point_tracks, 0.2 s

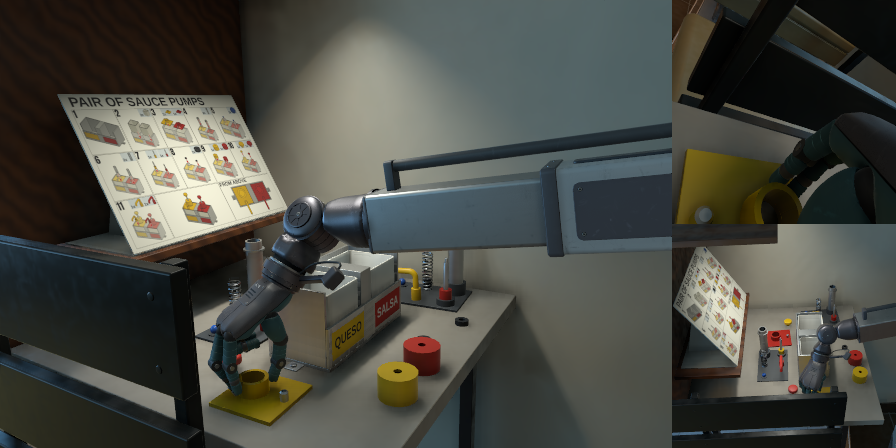R -117 214 720, 3 98 22, -88 13 -46, 40, tips 15 17 122, 24 71 123, 6 72 123, -9 31 78, -19 32 70. Base. Camera 388, -3 -98 -22
0: (244.7, 295.5, 0.693)
1: (270.6, 371.6, 0.734)
2: (229.5, 383.0, 0.706)
3: (0.015, 0.017, 0.122)
4: (0.024, 0.071, 0.123)
5: (0.006, 0.072, 0.123)
6: (-0.009, 0.031, 0.078)
7: (-0.019, 0.032, 0.070)
base: (0.000, 0.000, 0.000)

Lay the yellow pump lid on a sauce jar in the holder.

0: (244.7, 295.6, 0.694)
1: (264.6, 373.4, 0.729)
2: (235.9, 381.4, 0.710)
3: (0.017, 0.043, 0.115)
4: (0.023, 0.061, 0.121)
5: (0.005, 0.060, 0.119)
6: (-0.009, 0.030, 0.074)
7: (-0.017, 0.031, 0.066)
